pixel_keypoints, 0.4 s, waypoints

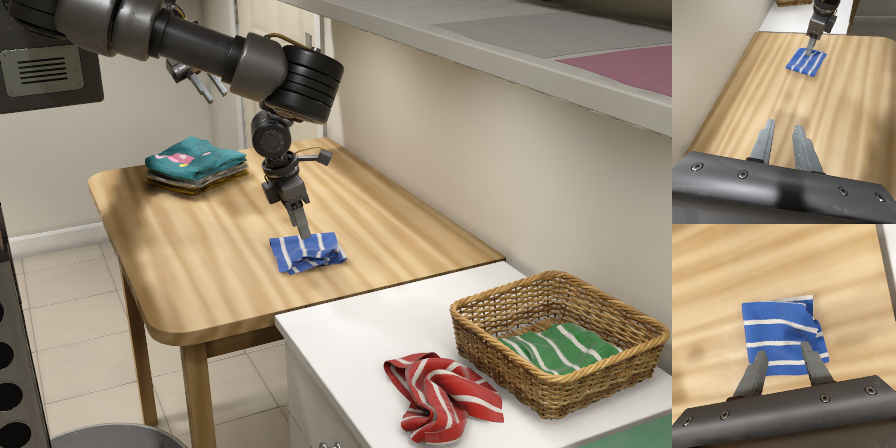R -70 4 1529, 23 81 53, 34 44 -83, 46. L -272 -294 1752, 57 81 -10, -79 52 -32, 26. Camera 691, -2 -91 -40

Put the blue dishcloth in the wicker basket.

R443410547459478539468494538 L350243500
